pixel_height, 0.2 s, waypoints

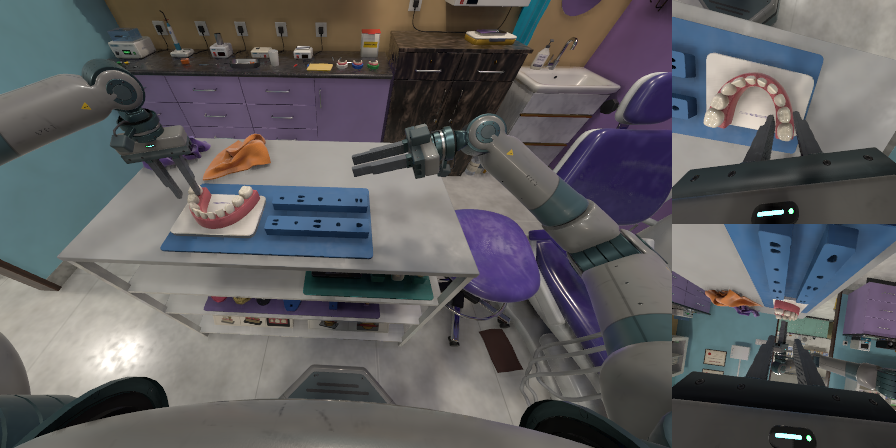R 52 321 445, -95 31 5, -5 1 -100, 34. L -402 413 455, -1 100 2, -95 -1 -32, 34. Base. Camera 512, 0 77 64, 100 0 0

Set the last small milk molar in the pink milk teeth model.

R357164191 L178177144499499501500 B500500500
